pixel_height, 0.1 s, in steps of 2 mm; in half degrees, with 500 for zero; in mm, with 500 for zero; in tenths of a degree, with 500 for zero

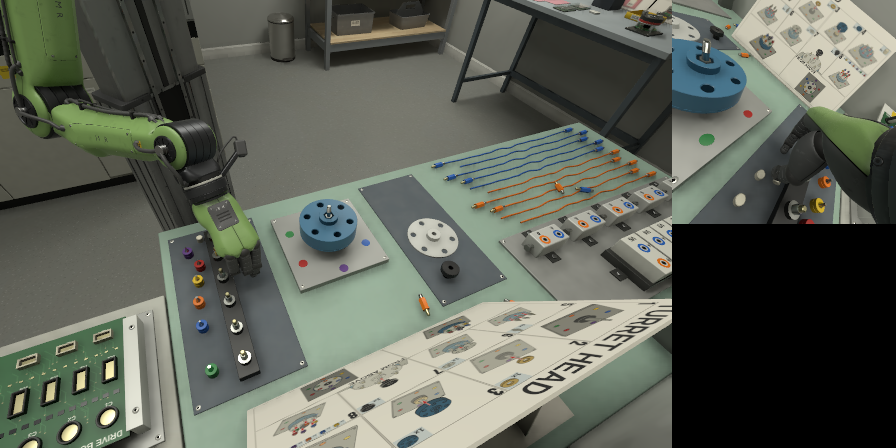R -133 487 340, 0 100 0, 60 0 -80, 12, tips 16 28 125, 15 66 126, 6 44 74, -10 41 66. Base. Camera 1365, 4 74 67, 100 -5 0

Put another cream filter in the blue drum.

R244259444500501500501t500500499i500500500m500500500r500500500
